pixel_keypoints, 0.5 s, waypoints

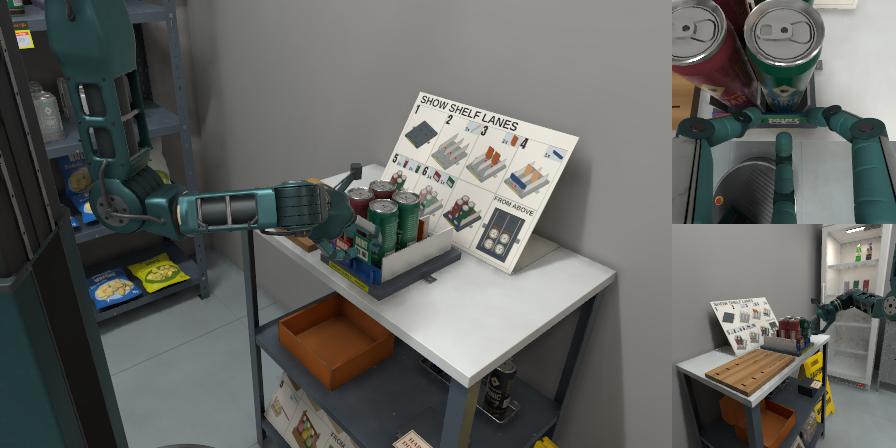R 36 40 970, 47 51 72, 24 71 -66, 37, tips 0 -35 152, 30 17 152, -9 5 153. Base. Camera 600, 2 -88 -48

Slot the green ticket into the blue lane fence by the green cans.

R483482523517523507522546514t500504500i495497499m500500500 B500500500
